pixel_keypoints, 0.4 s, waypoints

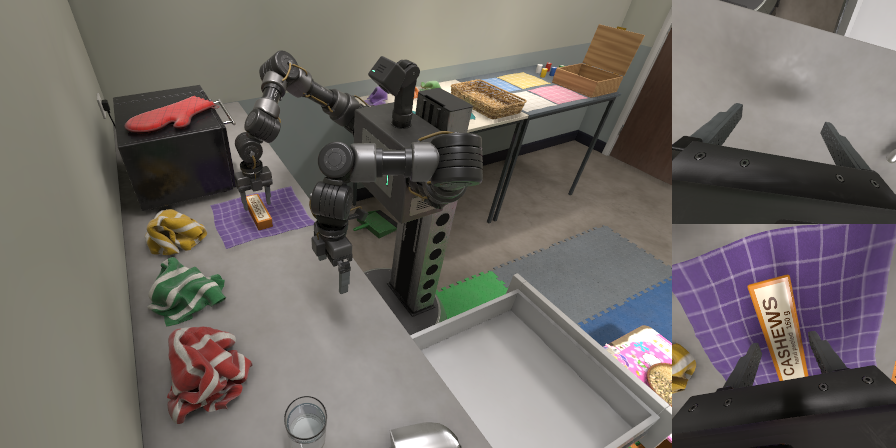R -263 -69 1325, 0 78 63, 90 -27 33, 66. L -8 113 952, 0 78 63, 43 57 -70, 110. Camera 1739, 0 -78 -63

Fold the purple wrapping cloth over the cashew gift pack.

R426395509 L495512500
